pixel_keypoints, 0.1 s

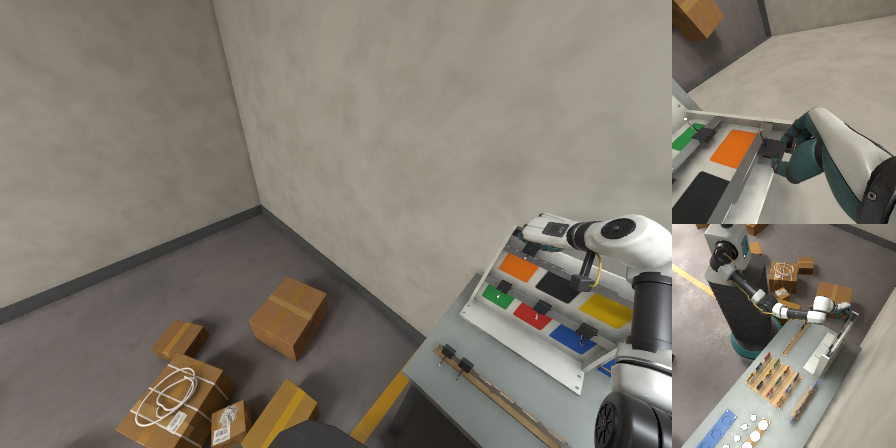R 538 54 617, 51 30 81, -68 -44 59, 14, tips 15 26 124, 15 67 125, 6 45 63, -10 43 57, -22 42 51. Base. Camera 751, 0 -80 -60

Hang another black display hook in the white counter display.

R705514513699534518691528504t500508498i501493498m500500500r500500500l500500500 B500500500
